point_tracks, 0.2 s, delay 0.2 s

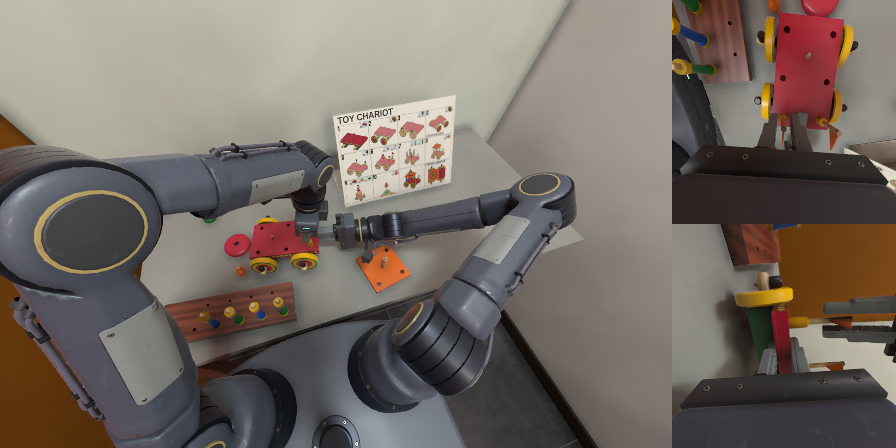R -66 32 697, -99 11 9, -14 -56 -82, 17. L -75 24 626, -12 57 81, -4 -82 57, 18. Base. Camera 669, 0 -57 -82
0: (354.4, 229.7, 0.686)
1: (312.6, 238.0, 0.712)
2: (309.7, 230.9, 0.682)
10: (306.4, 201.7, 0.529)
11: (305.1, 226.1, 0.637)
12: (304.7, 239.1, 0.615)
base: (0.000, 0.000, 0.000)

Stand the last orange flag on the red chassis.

0: (354.7, 229.8, 0.687)
1: (312.4, 236.9, 0.708)
2: (310.4, 231.8, 0.686)
10: (302.7, 193.9, 0.505)
11: (301.9, 220.5, 0.613)
12: (301.4, 233.9, 0.592)
